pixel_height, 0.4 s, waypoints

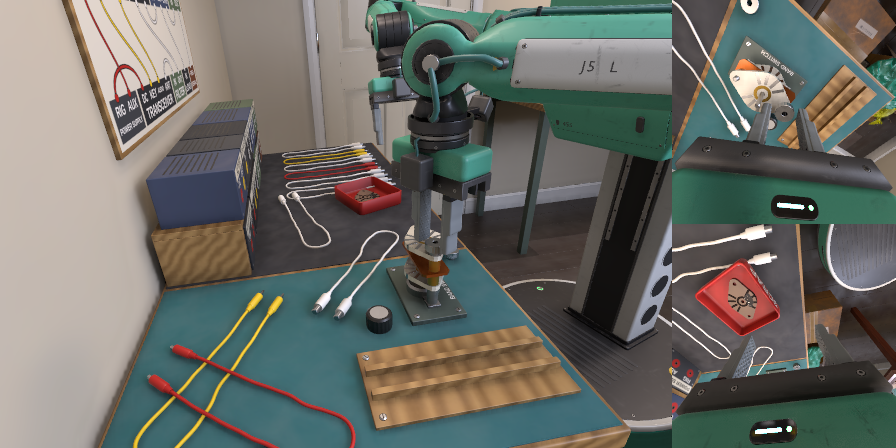R 123 220 818, 5 96 -26, 99 -1 15, 80. L 108 246 427, 1 100 -1, 56 -1 -83, 34. Base. Camera 359, -3 46 89, 100 7 0

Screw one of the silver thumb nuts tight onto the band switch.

R400136138 L434237112499394501500 B500500500
